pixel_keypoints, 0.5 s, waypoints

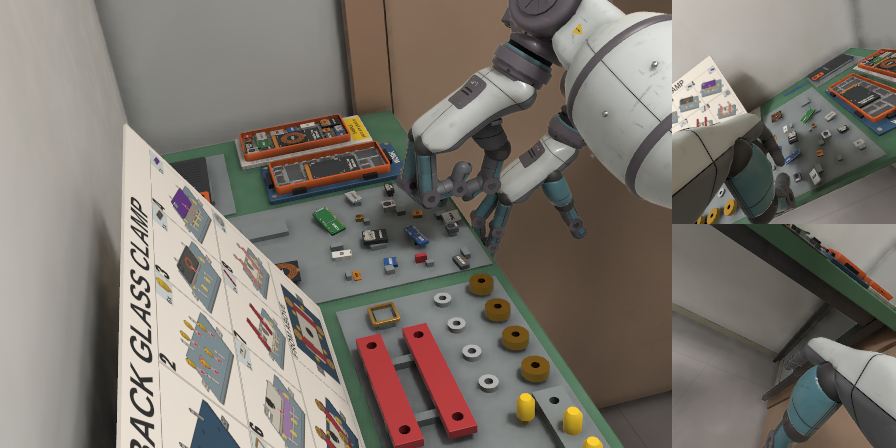R 308 22 1262, 21 81 54, -98 19 8, 119, tips 21 -14 152, 30 130 154, 6 130 154. L 141 -23 947, 11 84 53, 95 -24 19, 4, tips 24 -41 133, 27 -76 135, 8 -54 93. Base. Camera 1407, -11 -84 -54

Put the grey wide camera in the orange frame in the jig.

R688423500t500500500i500500500m500500500 L610377531623505528604512529t500500500i500500500m500500500 B500500500
